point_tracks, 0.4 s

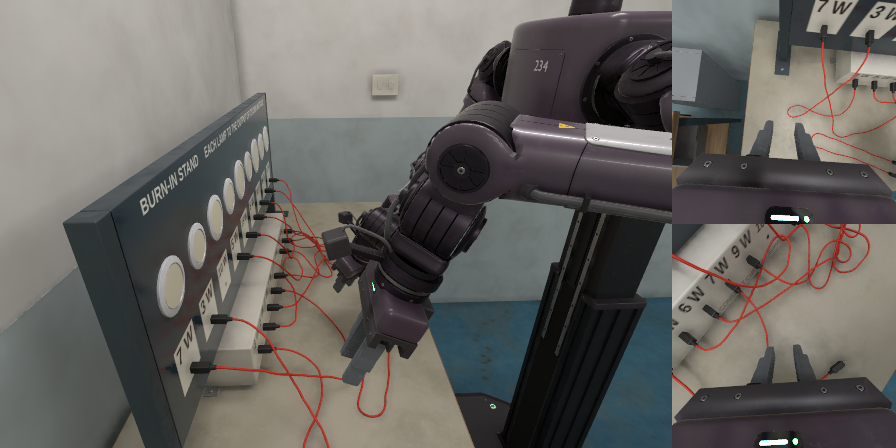R 18 140 856, -33 63 70, 73 -30 62, 26. L 20 165 439, -40 83 39, -3 -43 90, 30. Base. Camera 596, -1 -90 -43
0: (362.4, 253.2, 0.772)
1: (335.6, 286.5, 0.842)
2: (349.6, 278.7, 0.870)
10: (398.6, 283.6, 0.392)
11: (350.2, 344.7, 0.461)
12: (353.3, 376.8, 0.416)
base: (0.000, 0.000, 0.000)

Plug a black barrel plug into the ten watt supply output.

0: (377.0, 256.1, 0.782)
1: (358.5, 283.2, 0.873)
2: (376.8, 280.8, 0.882)
10: (399.0, 283.2, 0.392)
11: (350.6, 344.3, 0.461)
12: (353.6, 376.4, 0.416)
